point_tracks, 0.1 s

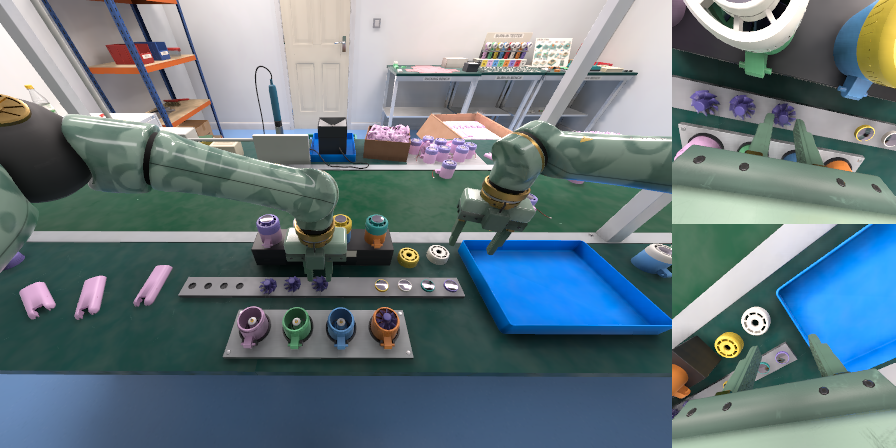R 298 43 492, 0 75 66, 94 23 -25, 66. L -36 110 485, 0 75 66, 100 0 -1, 28. Base. Head 0 42. Camera 456, 0 -74 -67
0: (497.5, 197.7, 0.412)
1: (450.0, 237.9, 0.502)
2: (493.1, 247.7, 0.481)
10: (314.9, 234.3, 0.405)
11: (329.5, 273.9, 0.485)
12: (307.2, 273.8, 0.485)
base: (0.000, 0.000, 0.000)
head: (0.001, 0.734)

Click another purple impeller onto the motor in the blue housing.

0: (497.4, 197.7, 0.412)
1: (449.9, 237.9, 0.502)
2: (493.0, 247.7, 0.481)
10: (315.4, 238.9, 0.413)
11: (329.7, 277.2, 0.492)
12: (307.7, 277.1, 0.492)
head: (0.003, 0.733)
